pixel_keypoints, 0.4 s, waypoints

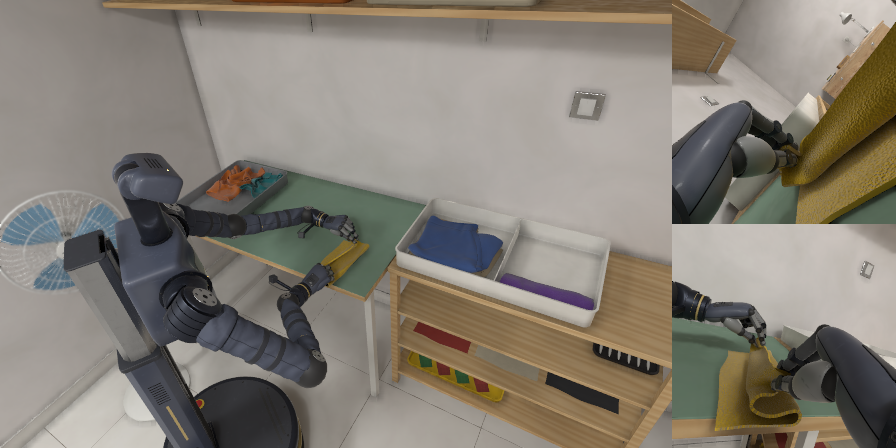R -45 175 1551, 31 4 95, 59 -79 -16, 0, tips 16 42 126, 20 55 127, 4 51 127, -13 47 122, -28 49 110. L 69 62 1688, 77 62 16, -42 29 86, 0, tips 16 -42 126, 25 -55 127, 6 -53 127, -10 -43 56, -22 -42 50. Base. Camera 1880, -9 -79 -60

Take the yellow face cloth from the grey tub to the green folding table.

R474575505484574505487568505t501521493i499484495m500492496r500500500 L492495504513524505516522505t501479492i498510496m500509495r500500500l501500500 B500500500
